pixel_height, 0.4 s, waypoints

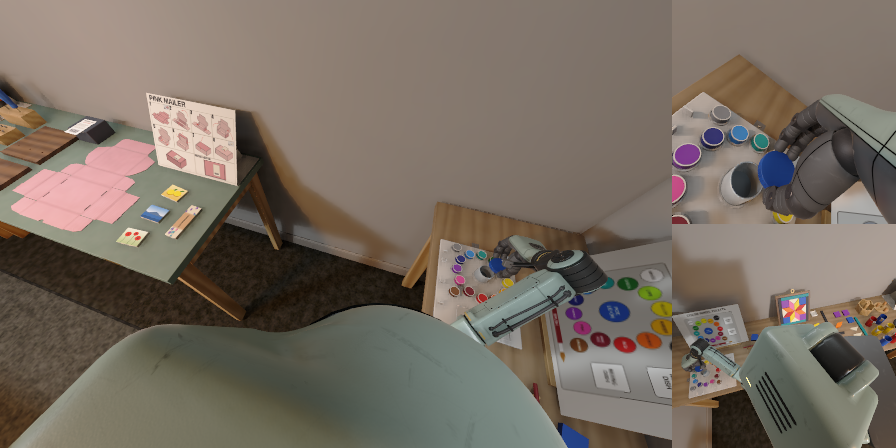R 516 684 321, 1 100 1, 35 -1 94, 45, tips 19 22 149, 31 86 150, 8 86 149, -13 51 68. Base. Camera 765, 0 82 57, 100 0 0

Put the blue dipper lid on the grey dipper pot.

R490267076499496502485t500510499i499496499m500496499r500501500 B500500500
